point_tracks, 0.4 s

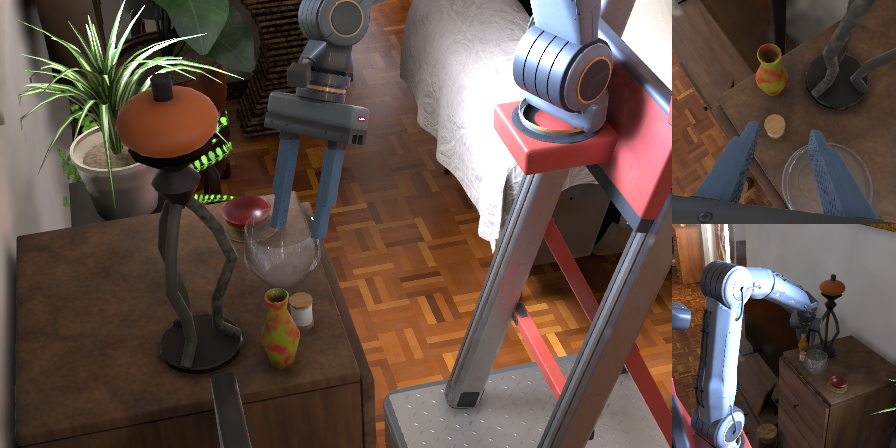R -49 0 1481, -17 98 14, -86 -21 46, 52. Camera 1014, -4 -80 -59
0: (313.1, 133.6, 1.464)
1: (321.2, 229.0, 1.464)
2: (275.5, 217.4, 1.497)

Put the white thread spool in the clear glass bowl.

0: (305.7, 161.9, 1.441)
1: (324.3, 254.6, 1.468)
2: (274.8, 244.0, 1.492)
